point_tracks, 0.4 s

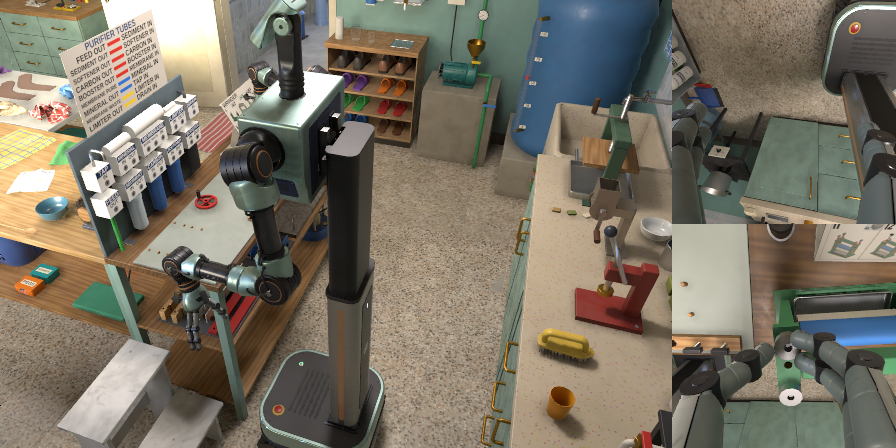R -302 -421 2233, 1 78 63, 26 -61 75, 15, tips 0 -17 146, 12 14 146, -12 16 146. L -373 315 1566, 29 89 35, 38 -45 81, 126, tips 0 75 145, 12 -74 147, -12 -74 147. Base. Camera 1293, -1 -78 -62
0: (261.0, 97.2, 2.158)
1: (262.1, 125.5, 2.220)
2: (265.1, 121.6, 2.246)
3: (0.000, -0.017, 0.146)
4: (0.012, 0.014, 0.146)
5: (-0.012, 0.016, 0.146)
10: (193.7, 294.9, 1.524)
11: (222.9, 314.5, 1.626)
12: (194.6, 344.4, 1.507)
13: (0.000, 0.075, 0.145)
14: (0.012, -0.074, 0.147)
15: (-0.012, -0.074, 0.147)
base: (0.000, 0.000, 0.000)

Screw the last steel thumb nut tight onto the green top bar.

0: (261.1, 98.7, 2.165)
1: (258.6, 125.9, 2.234)
2: (268.9, 124.0, 2.246)
3: (0.000, -0.017, 0.145)
4: (0.012, 0.034, 0.151)
10: (193.7, 294.4, 1.525)
11: (222.9, 314.1, 1.627)
12: (194.7, 343.9, 1.508)
